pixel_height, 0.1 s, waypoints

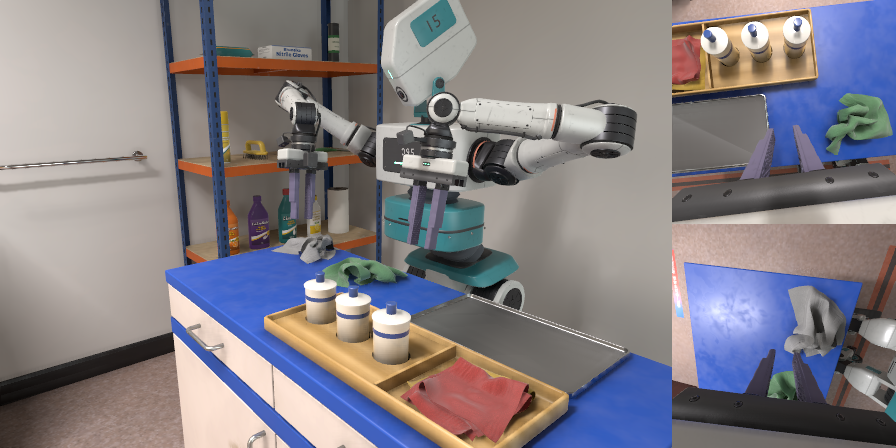R -94 280 1248, -4 98 -18, 79 14 60, 32. L 168 268 940, -15 98 -11, -65 -2 76, 34. Base. Camera 404, 0 24 97, 100 1 0

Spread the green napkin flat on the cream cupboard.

R312214125501497492497 L414239123501515500497 B501500500
